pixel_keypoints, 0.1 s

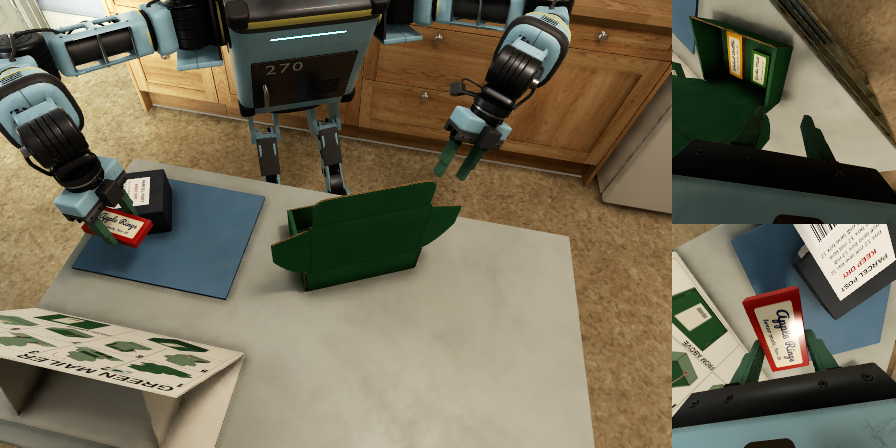R -394 2 829, 10 62 78, 31 -76 57, 56. L 226 -103 887, -38 76 52, 86 8 50, 50. Base. Camera 1714, 3 -59 -81

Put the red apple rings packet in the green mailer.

R291415516306505518332469507 L647340500 B500500500
